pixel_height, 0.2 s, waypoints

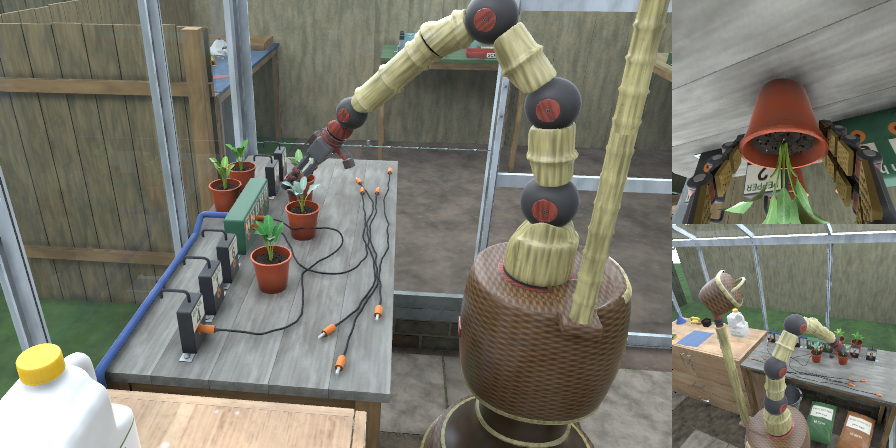R -110 623 1499, -54 80 27, -44 0 -90, 82. Base. Camera 691, 0 45 89, 100 0 0

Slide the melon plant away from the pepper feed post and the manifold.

R301180070500500500497 B500500500
